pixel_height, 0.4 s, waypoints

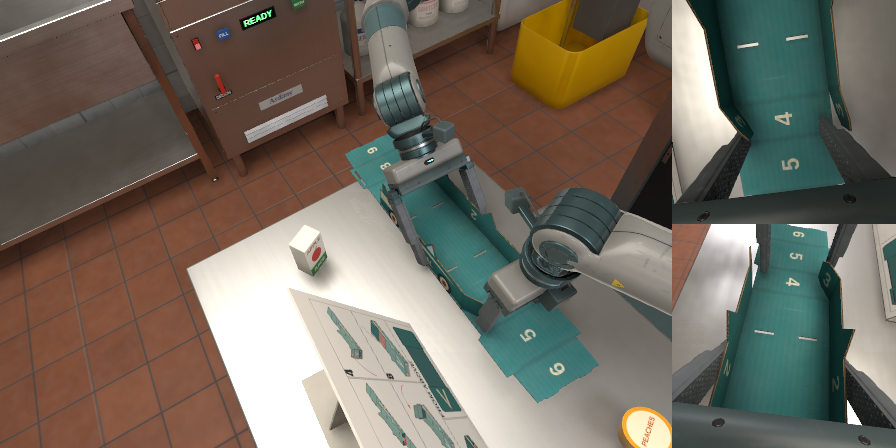R 113 675 446, 30 76 -58, -89 0 -46, 121. L 179 674 312, -7 99 13, 89 0 45, 86. Camera 692, -11 80 59, 99 14 0

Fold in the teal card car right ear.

R452241014500501500495 L495291018500500500464
